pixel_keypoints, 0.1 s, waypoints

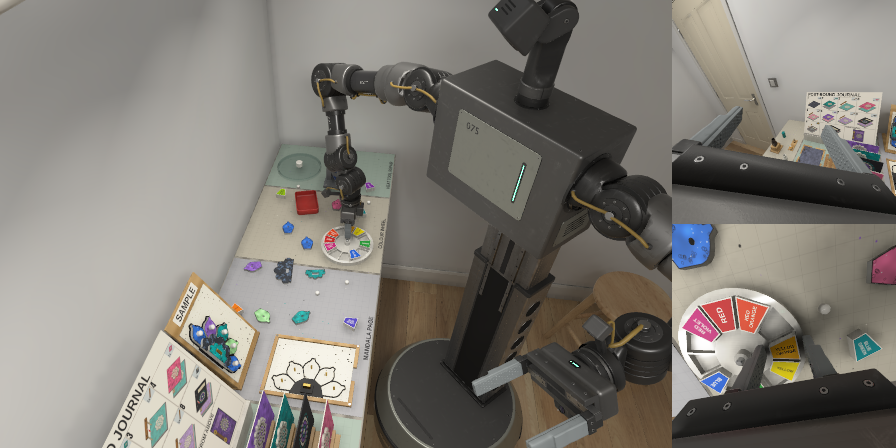R 45 16 1684, 0 73 69, 16 -68 72, 52. L 220 243 632, -92 36 -16, -27 -27 92, 110. Base. Camera 1199, 0 -73 -69

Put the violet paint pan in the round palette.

R513465499511515499514494499 L746723500 B500500500
